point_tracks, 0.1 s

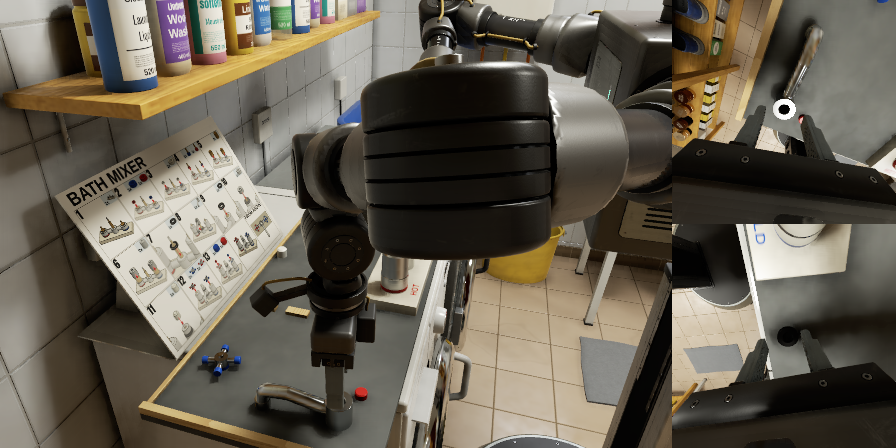R 215 -25 1122, 1 88 47, -98 -8 17, 47. L 2 198 637, 1 89 46, 11 -46 88, 50. Base. Camera 1407, -1 -88 -47
0: (436.1, 161.3, 1.067)
1: (446.9, 213.1, 1.117)
2: (416.5, 210.9, 1.128)
10: (336.2, 302.5, 0.581)
11: (339.6, 360.1, 0.668)
12: (333.9, 401.2, 0.606)
base: (0.000, 0.000, 0.000)

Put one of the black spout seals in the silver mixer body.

0: (434.4, 161.3, 1.075)
1: (445.1, 212.7, 1.126)
2: (414.9, 210.4, 1.137)
10: (336.4, 302.7, 0.581)
11: (339.9, 360.2, 0.667)
12: (334.2, 401.4, 0.605)
